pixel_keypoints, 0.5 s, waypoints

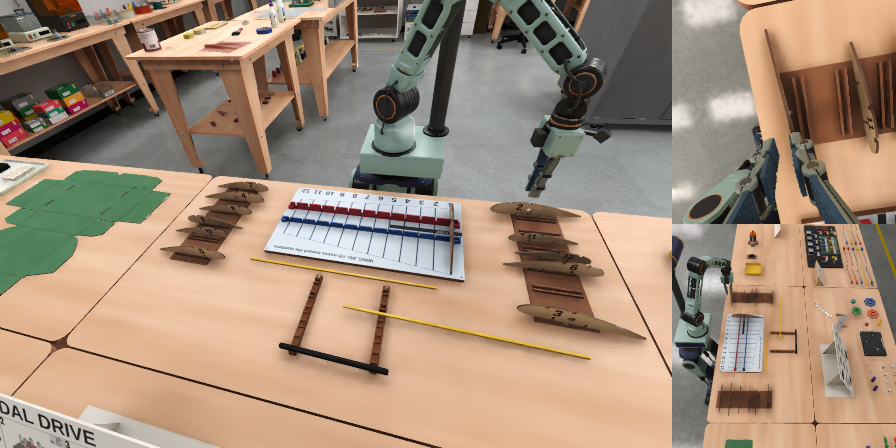R 535 -99 833, 7 72 69, -16 69 -71, 17. Base. Camera 611, -7 -73 -68

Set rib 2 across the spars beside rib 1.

R708412528690464518693471532
